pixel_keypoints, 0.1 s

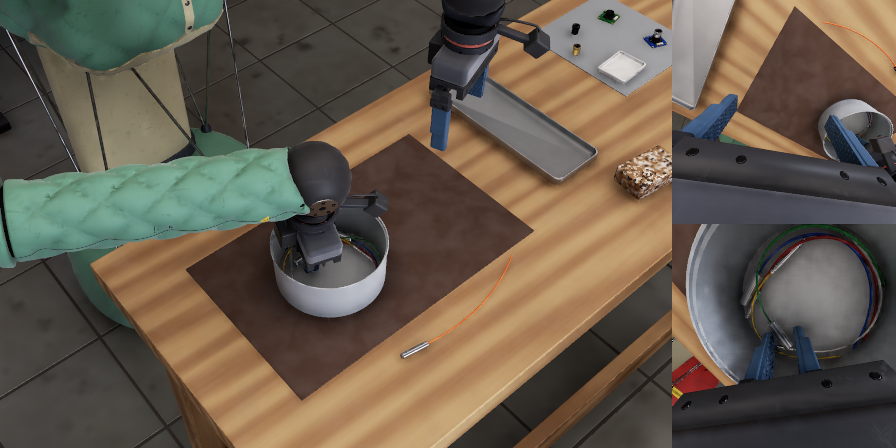R -40 43 1147, -7 46 88, 36 84 -41, 25. L 164 -148 1102, 2 65 76, -50 67 -56, 110. Camera 922, -2 -65 -76

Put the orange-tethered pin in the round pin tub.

R474473491465515492476555491 L630225500
